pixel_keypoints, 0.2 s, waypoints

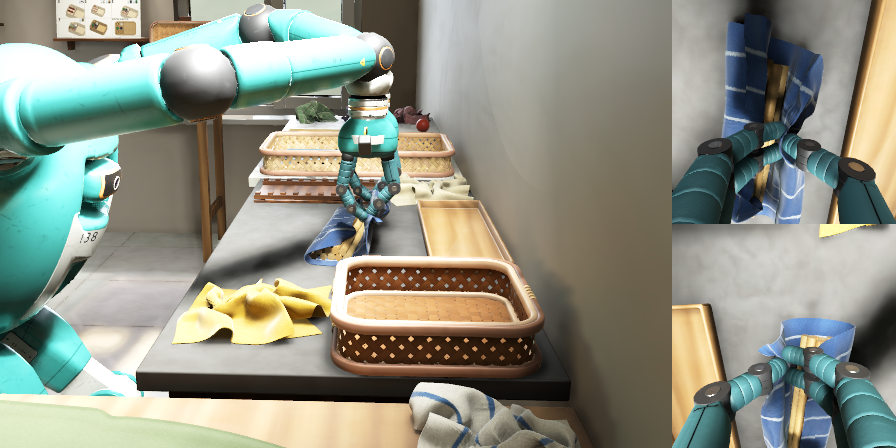R 48 -20 1195, 0 96 27, -100 -1 5, 0, tips 0 -6 142, 12 6 145, -12 7 145. L 63 -56 1353, 0 96 27, 100 1 -5, 0, tips 0 7 142, 12 -7 145, -12 -7 145. Base. Camera 391, 0 -96 -27

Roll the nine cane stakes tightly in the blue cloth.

R526356498531470498518470498t500510495i500493497m500491497 L534345498t500491496i500508497m500509496 B500500500
